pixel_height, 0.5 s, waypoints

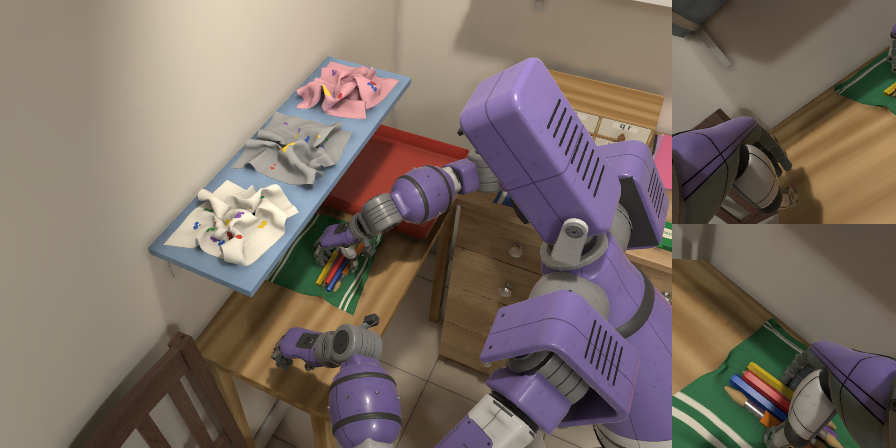R -45 1149 930, 0 100 -1, -93 0 36, 58, tips 15 10 124, 21 83 126, 4 82 125, -13 80 122. L -118 1105 648, -16 98 8, 88 17 -45, 22, tips 15 -28 124, 21 -65 126, 4 -65 125, -12 -66 122. Base. Camera 1168, -3 73 68, 100 4 0

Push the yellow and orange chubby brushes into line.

R336264018500500500501t500501500i500501500m500501500r500504500 L299359063500500500501t500500500i500500500m500500500r500500500 B500500500
